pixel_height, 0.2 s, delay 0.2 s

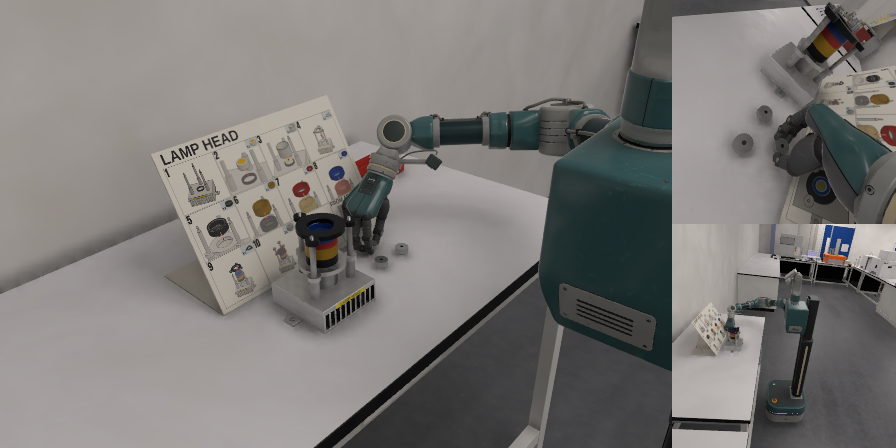R 47 627 1056, -1 100 0, -62 0 -78, 18, tips 14 29 124, 25 61 126, 7 63 125, -10 40 62, -21 39 56. Base. Camera 643, -2 48 88, 100 4 0

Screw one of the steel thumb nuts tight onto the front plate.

R363222071500486500485t503514496i497490497m500494497r500501495l500501497 B500500500
